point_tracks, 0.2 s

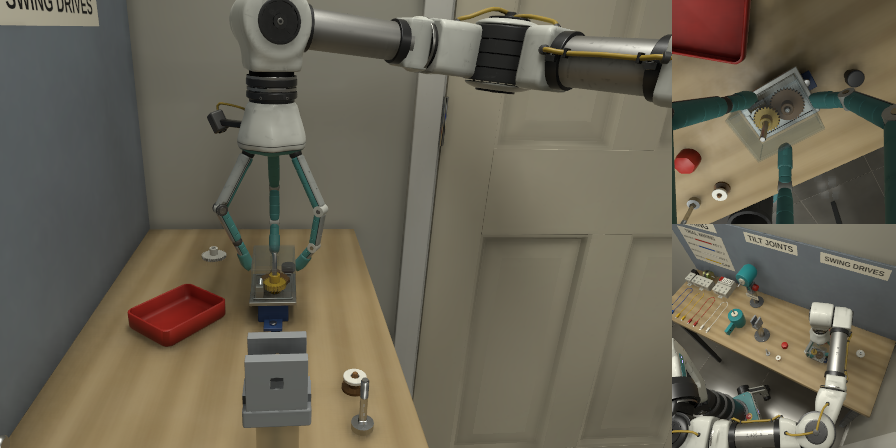R -83 43 673, -4 93 36, 82 -18 55, 57, tips 0 -35 198, 28 17 199, -31 19 199. Base. Camera 361, 3 -93 -36
0: (271.6, 167.5, 0.630)
1: (246.1, 261.6, 0.652)
2: (297.3, 249.2, 0.694)
3: (0.000, -0.035, 0.198)
4: (0.028, 0.017, 0.199)
5: (-0.031, 0.019, 0.199)
base: (0.000, 0.000, 0.000)

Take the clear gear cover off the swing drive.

0: (271.3, 165.7, 0.629)
1: (251.0, 258.8, 0.655)
2: (292.3, 248.9, 0.689)
3: (0.000, -0.012, 0.192)
4: (-0.003, -0.001, 0.188)
5: (0.000, -0.002, 0.188)
